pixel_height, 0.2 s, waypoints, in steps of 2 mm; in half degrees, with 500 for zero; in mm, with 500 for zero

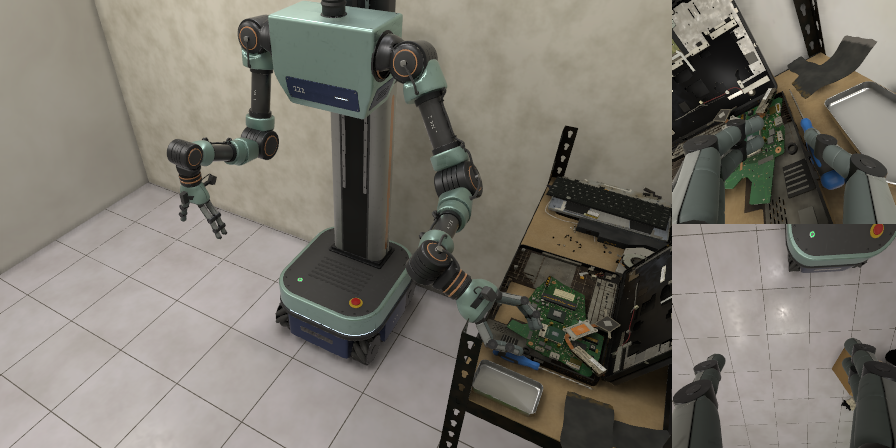R -414 877 1147, 0 100 0, 86 0 -51, 126, tips 0 -75 146, 12 74 147, -12 74 147. L 351 779 637, 78 42 -47, -63 45 -63, 44, tips 0 31 145, 12 -30 146, -12 -30 146. Camera 1537, -2 61 79, 100 2 0

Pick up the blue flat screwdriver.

R201224330500500500500 L523338375500500500501t500500500i500499500m500499500
